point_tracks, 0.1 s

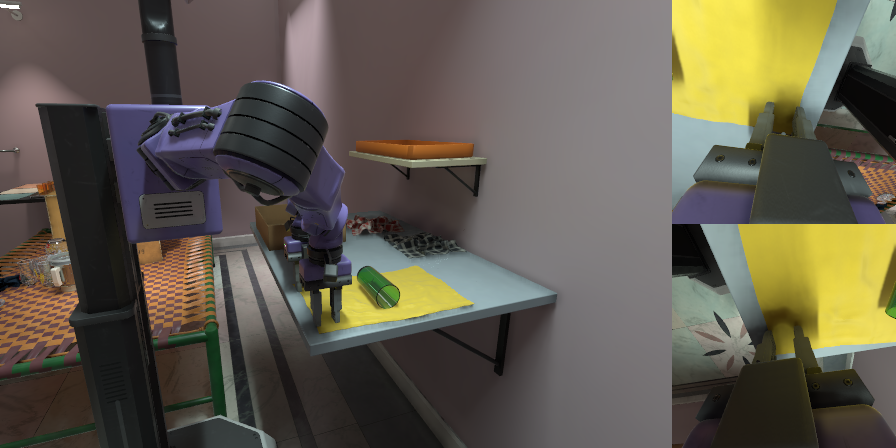R -20 188 734, 1 97 26, 95 -9 31, 29. L -74 150 893, 1 97 26, -95 9 -31, 29. Base. Camera 1191, -1 -97 -26
0: (324.1, 260.2, 0.703)
1: (313.8, 317.5, 0.727)
2: (336.5, 313.3, 0.742)
10: (303.9, 237.2, 0.862)
11: (295.6, 284.9, 0.885)
12: (314.8, 282.1, 0.900)
base: (0.000, 0.000, 0.000)

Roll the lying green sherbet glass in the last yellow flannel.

0: (323.9, 262.5, 0.705)
1: (313.6, 319.5, 0.729)
2: (336.2, 315.3, 0.744)
10: (304.0, 237.6, 0.863)
11: (295.7, 285.2, 0.886)
12: (314.9, 282.4, 0.902)
